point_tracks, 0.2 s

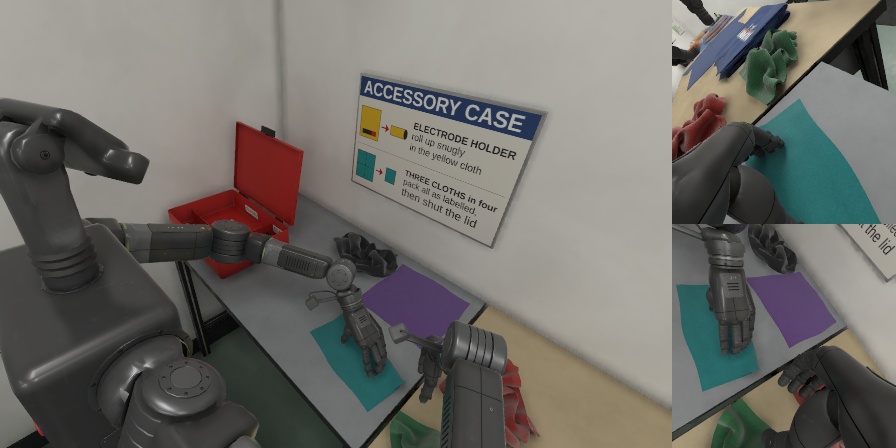R 172 307 634, -17 89 43, 27 -38 89, 50, tips 15 14 124, 21 79 126, 4 79 125, -12 80 122, -28 82 110. L 56 341 842, -4 84 54, -59 -46 67, 96, tips 15 12 123, 21 -103 125, 4 -106 125, -13 -107 122, -28 -103 103. Base. Camera 1559, 5 -83 -55
0: (442.4, 335.2, 0.583)
1: (422.9, 395.8, 0.603)
2: (423.8, 366.7, 0.665)
3: (0.015, 0.014, 0.124)
4: (0.021, 0.079, 0.126)
5: (0.004, 0.079, 0.125)
6: (-0.012, 0.080, 0.122)
7: (-0.028, 0.082, 0.110)
10: (360.4, 323.5, 0.777)
11: (343.0, 339.2, 0.880)
12: (371.4, 371.8, 0.803)
13: (0.015, 0.012, 0.123)
14: (0.021, -0.103, 0.125)
15: (0.004, -0.106, 0.125)
16: (-0.013, -0.107, 0.122)
17: (-0.028, -0.103, 0.103)
base: (0.000, 0.000, 0.000)

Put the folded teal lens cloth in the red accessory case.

0: (442.5, 335.2, 0.583)
1: (422.9, 395.9, 0.603)
2: (423.9, 366.7, 0.666)
3: (0.015, 0.015, 0.125)
4: (0.021, 0.080, 0.125)
5: (0.004, 0.080, 0.126)
7: (-0.027, 0.082, 0.110)
10: (360.1, 324.7, 0.778)
11: (342.8, 340.1, 0.882)
12: (371.1, 372.8, 0.805)
14: (0.021, -0.105, 0.124)
16: (-0.012, -0.107, 0.122)
17: (-0.028, -0.105, 0.103)
